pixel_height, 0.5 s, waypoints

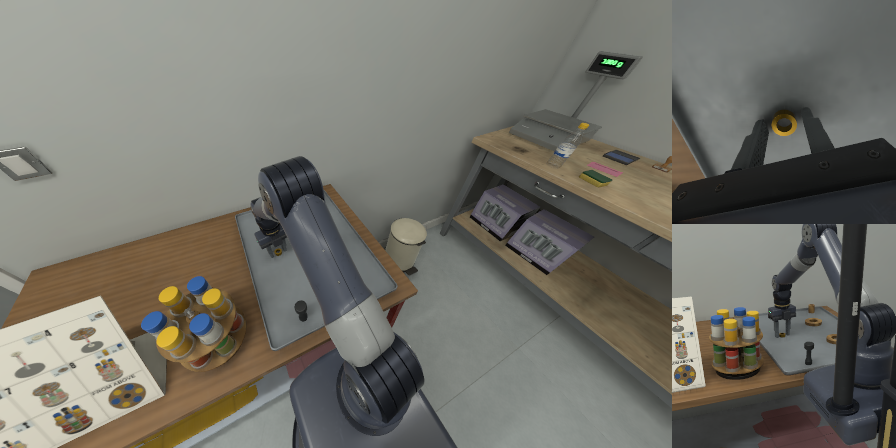R -224 690 532, 0 100 0, 82 -1 58, 42. Base. Camera 708, 0 71 70, 100 0 0

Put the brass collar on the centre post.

R277250018500500500480 B500500500
